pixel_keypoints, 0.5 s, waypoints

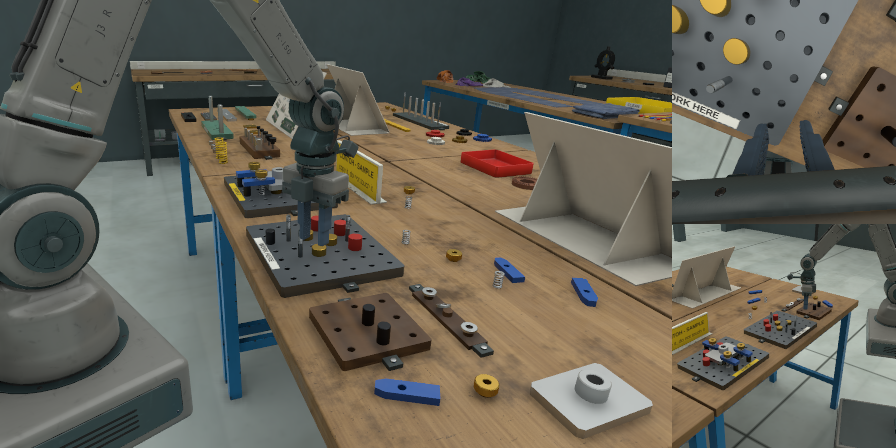R -39 20 863, -3 92 39, 80 26 -54, 32. Base. Camera 460, 3 -92 -39

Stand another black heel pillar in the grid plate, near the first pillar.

R539481344521580355549597350 B500500500
